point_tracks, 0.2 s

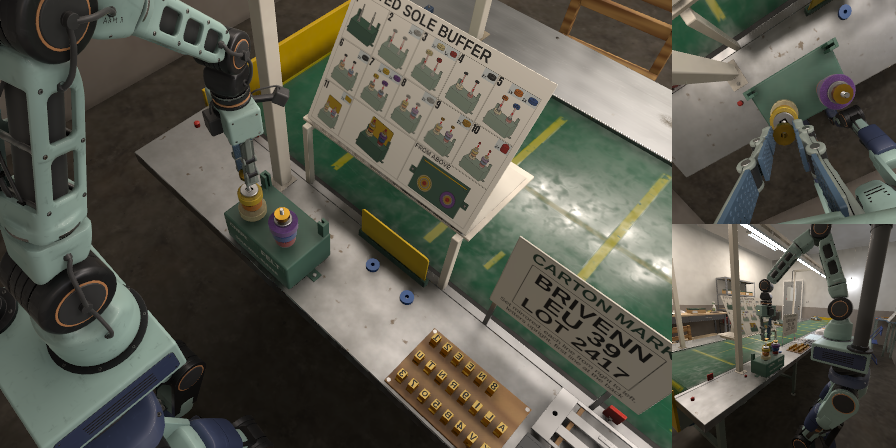R -170 -105 1077, 0 56 83, 50 72 -49, 28. Base. Camera 1060, 0 -57 -82
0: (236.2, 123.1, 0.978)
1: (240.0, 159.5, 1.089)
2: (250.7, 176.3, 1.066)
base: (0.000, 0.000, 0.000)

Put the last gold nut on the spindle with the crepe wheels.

0: (236.5, 127.2, 0.986)
1: (241.4, 164.7, 1.094)
2: (249.6, 177.7, 1.077)
